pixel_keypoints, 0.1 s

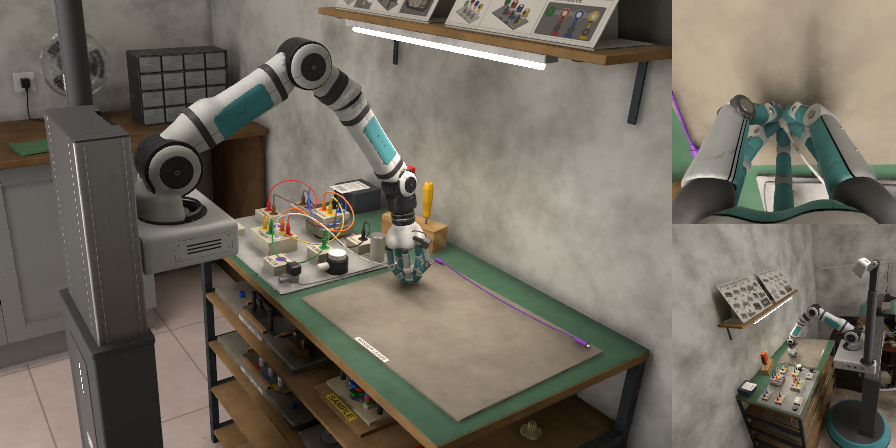R 191 137 1746, 14 95 30, -88 -2 48, 11, tips 0 -17 144, 11 -5 146, 8 9 146, -8 10 145, -11 -5 147. Base. Camera 817, 2 -92 -38

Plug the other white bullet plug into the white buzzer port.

R567509498580575497565574500t500522484i466512467m477470467r521472470l537513465 B500500500
